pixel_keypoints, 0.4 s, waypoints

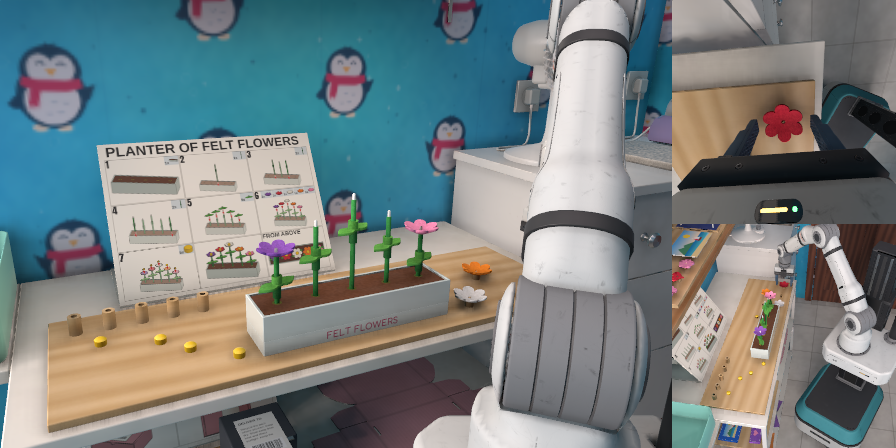R 395 95 1053, -2 95 31, 44 29 -85, 74. Base. Camera 454, 1 -95 -31

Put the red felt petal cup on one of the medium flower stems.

R716485501694565492721587511 B500500500
